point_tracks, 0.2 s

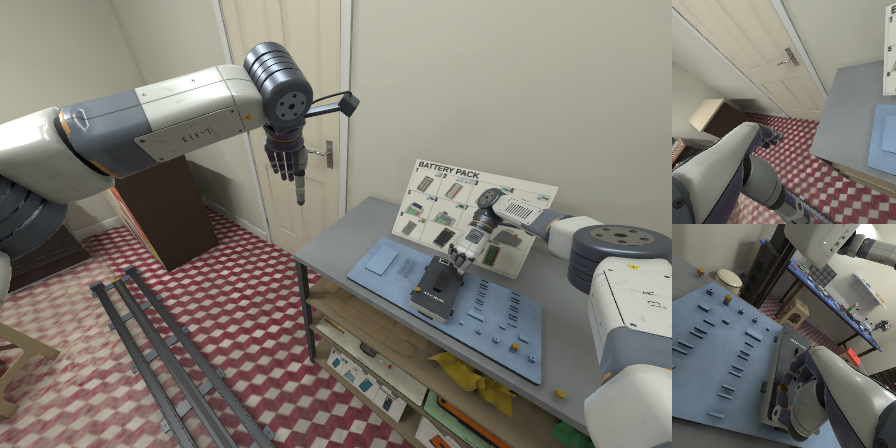R 379 145 680, -7 83 56, -73 33 -59, 3, tips 18 34 106, 19 58 108, 6 45 63, -10 42 56, -22 42 51. L -83 -82 490, 0 81 58, 23 57 -79, 96, tips 15 12 123, 21 -106 124, 4 -106 125, -13 -107 122, -28 -104 102. Base. Camera 560, 0 -81 -58
0: (476.8, 239.5, 0.613)
1: (461.5, 269.0, 0.686)
2: (458.5, 272.4, 0.673)
3: (0.018, 0.034, 0.106)
4: (0.019, 0.058, 0.108)
5: (0.006, 0.045, 0.063)
6: (-0.010, 0.042, 0.056)
7: (-0.022, 0.042, 0.051)
10: (290.6, 127.3, 0.420)
11: (299.6, 198.2, 0.444)
12: (294.7, 175.0, 0.536)
13: (0.015, 0.012, 0.123)
14: (0.021, -0.106, 0.124)
15: (0.004, -0.106, 0.125)
16: (-0.013, -0.107, 0.122)
17: (-0.028, -0.104, 0.102)
base: (0.000, 0.000, 0.000)

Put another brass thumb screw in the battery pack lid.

0: (476.9, 239.8, 0.614)
1: (461.1, 269.3, 0.686)
2: (458.5, 272.4, 0.674)
3: (0.018, 0.039, 0.104)
4: (0.020, 0.052, 0.105)
5: (0.006, 0.044, 0.063)
6: (-0.011, 0.043, 0.056)
